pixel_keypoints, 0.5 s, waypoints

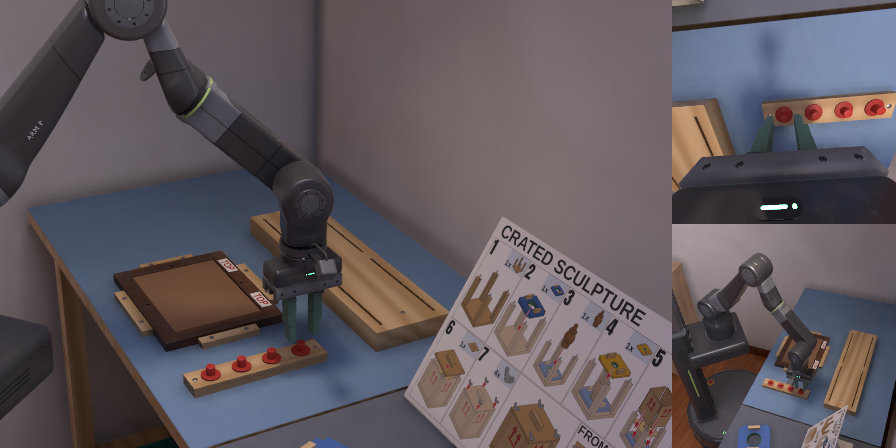R -52 160 1620, -3 90 43, -87 19 -45, 28. Base. Camera 905, 3 -90 -43

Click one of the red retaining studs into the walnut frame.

R466571508470671504459676512 B499500500
